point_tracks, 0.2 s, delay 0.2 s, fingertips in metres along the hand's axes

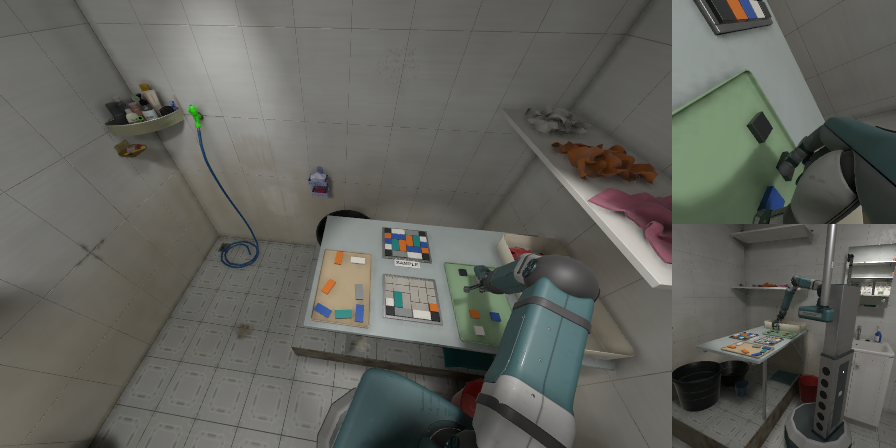R 612 255 953, 35 69 64, 20 -72 66, 27, tips 15 18 125, 15 76 125, 6 44 74. Base. Camera 1790, 0 -67 -74
0: (480.6, 267.1, 0.877)
1: (480.2, 288.0, 0.938)
2: (477.7, 278.0, 0.969)
3 thumb: (0.015, 0.018, 0.125)
4 index: (0.015, 0.076, 0.125)
5 middle: (0.006, 0.044, 0.074)
base: (0.000, 0.000, 0.000)

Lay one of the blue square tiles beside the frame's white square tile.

0: (487.3, 268.3, 0.889)
1: (488.5, 288.1, 0.949)
2: (485.8, 278.1, 0.980)
3 thumb: (0.016, 0.018, 0.125)
4 index: (0.015, 0.077, 0.125)
